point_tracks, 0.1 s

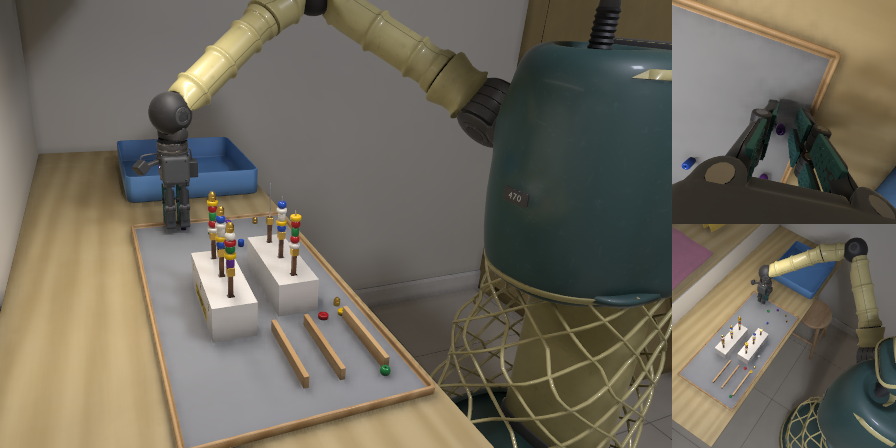R -354 -15 1197, -6 92 38, -40 -37 84, 24. Camera 499, 6 -92 -38
0: (172.5, 164.1, 1.151)
1: (177.1, 219.8, 1.178)
2: (174.1, 212.6, 1.215)

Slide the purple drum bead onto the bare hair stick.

0: (172.9, 167.9, 1.155)
1: (177.3, 223.4, 1.182)
2: (174.3, 216.1, 1.219)
